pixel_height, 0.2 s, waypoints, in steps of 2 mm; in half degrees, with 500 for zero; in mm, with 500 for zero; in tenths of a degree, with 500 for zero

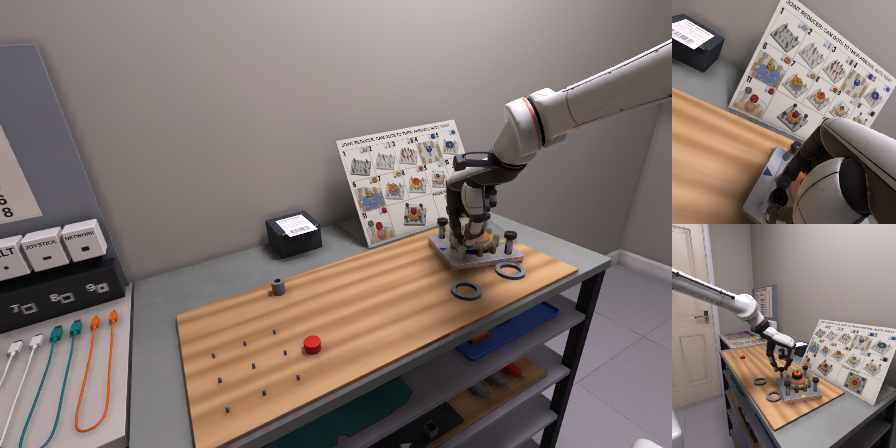R 253 366 691, -1 100 0, -19 0 98, 9, tips 22 46 176, 22 88 178, 9 64 90, -14 60 80, -31 59 73. Base. Camera 1257, -3 42 91, 100 8 0

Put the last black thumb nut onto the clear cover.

R462234445500500500506t496495500i503504500m500499504r500499503l501499503 B500500500
